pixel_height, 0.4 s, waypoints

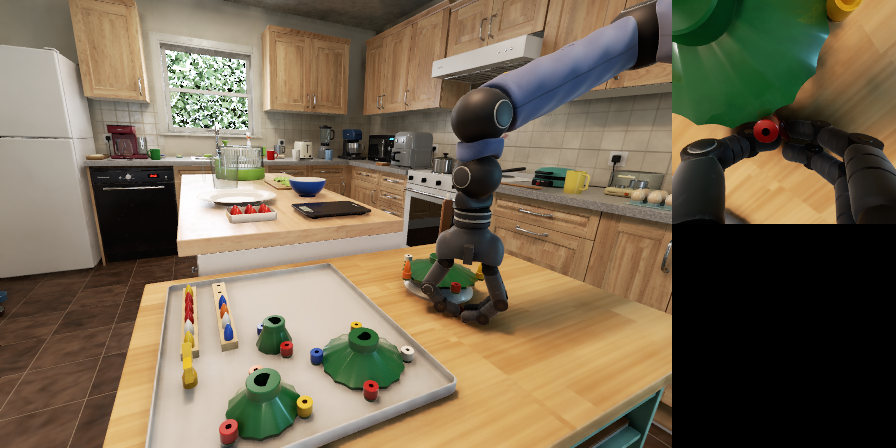R 248 315 525, 4 100 -1, 92 -4 -40, 3, tips 0 -15 158, 15 12 160, -15 9 159. Base. Camera 318, 1 26 97, 100 -3 0

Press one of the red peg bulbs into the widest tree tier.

R467306034500501500497t500501499i500497498m500501500 B500500500
